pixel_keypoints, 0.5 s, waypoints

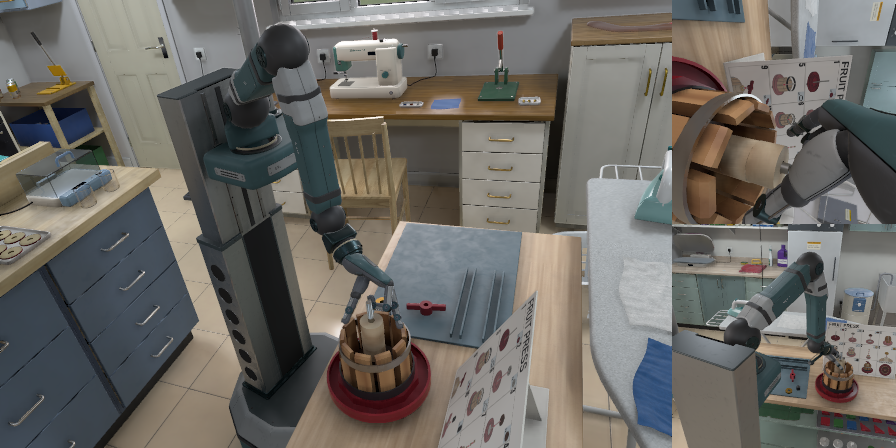R 74 199 1045, -10 98 -19, 96 4 -29, 68, tips 15 -9 124, 15 105 124, 6 43 74. Base. Camera 1699, -14 -84 -53

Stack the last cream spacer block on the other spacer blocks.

R538542473516627471548632475t500514498i500485500m500500500 B500500501
